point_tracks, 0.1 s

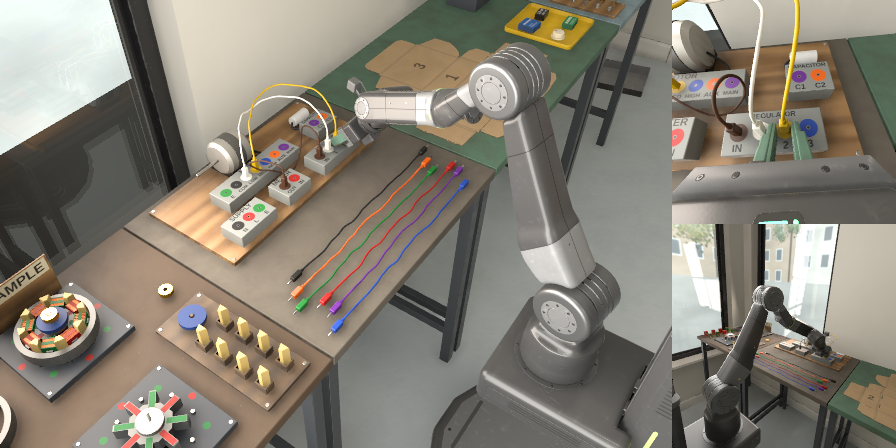R 8 -211 1564, -55 22 81, 59 -58 55, 19. Base. Camera 1839, -3 -71 -71
0: (367.3, 119.7, 1.467)
1: (333.7, 140.7, 1.554)
2: (343.1, 132.7, 1.575)
base: (0.000, 0.000, 0.000)

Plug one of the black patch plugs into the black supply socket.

0: (369.9, 118.0, 1.460)
1: (336.1, 139.3, 1.546)
2: (345.5, 131.2, 1.568)
